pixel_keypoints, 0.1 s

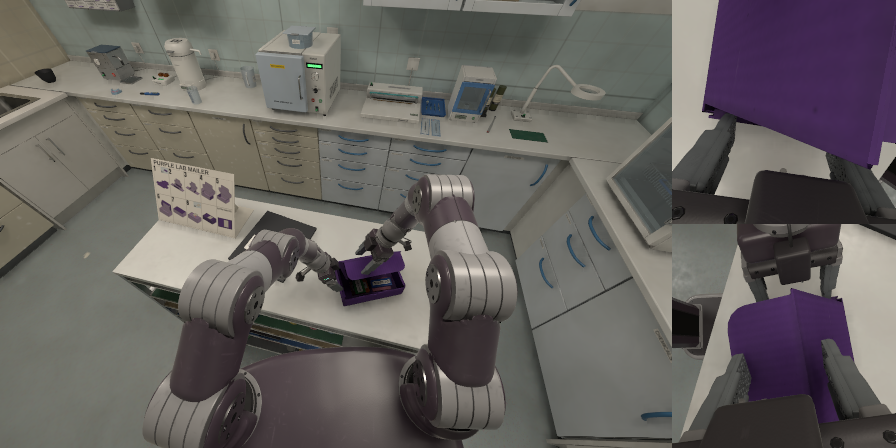R 93 128 866, -46 63 62, -21 -76 61, 66. L 0 204 963, 38 52 76, 21 76 -62, 84. Base. Camera 959, 0 -63 -77

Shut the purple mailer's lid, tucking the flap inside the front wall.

R547534509531581509524549508 L486562505502599505496563505 B500500500
